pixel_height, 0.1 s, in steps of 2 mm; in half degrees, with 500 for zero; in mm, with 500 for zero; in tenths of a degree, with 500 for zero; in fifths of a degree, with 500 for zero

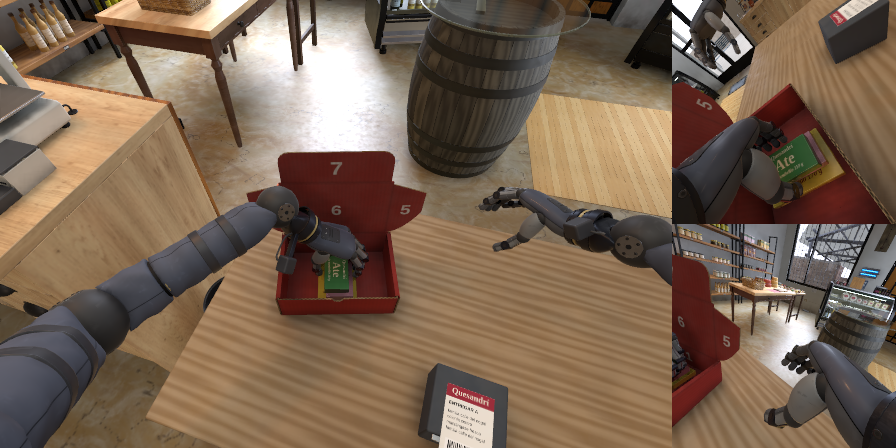R 306 507 393, -48 86 18, -10 -26 96, 70, tips 15 4 125, 20 89 125, 4 89 126, -13 90 122, -27 92 108. L 4 626 359, 0 100 0, -100 0 -2, 64, tips 15 -7 124, 21 -86 126, 4 -86 125, -13 -87 122, -27 -89 109. Base. Head 0 52. Camera 1479, 0 79 61, 100 0 0

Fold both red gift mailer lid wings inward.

R488228487491497509501t500500500i500500500m500500500r500500500 L337270427500500500501t500500500i500500500m500500500r500500500l500500500 B500500500 E501500
